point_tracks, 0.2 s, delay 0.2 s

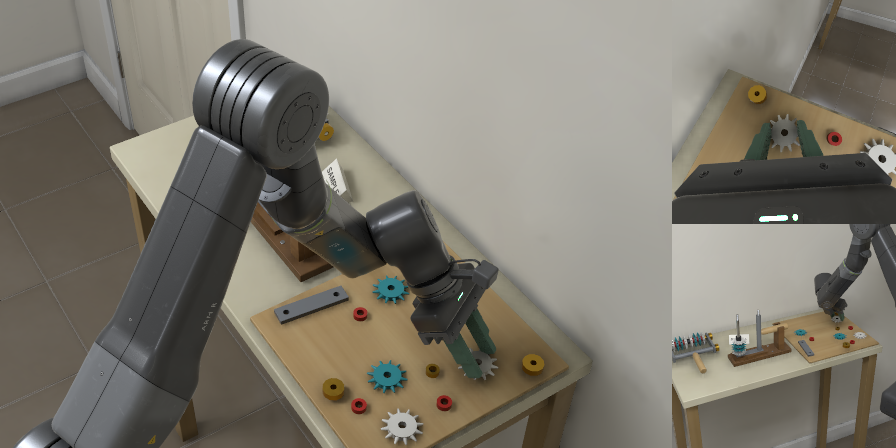R 193 180 1342, 47 79 39, -49 60 -63, 37. Camera 1102, 0 -72 -70
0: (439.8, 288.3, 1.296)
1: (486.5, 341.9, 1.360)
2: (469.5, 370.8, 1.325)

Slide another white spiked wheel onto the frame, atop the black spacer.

0: (408.3, 237.6, 1.293)
1: (455.1, 295.0, 1.355)
2: (441.3, 318.2, 1.326)
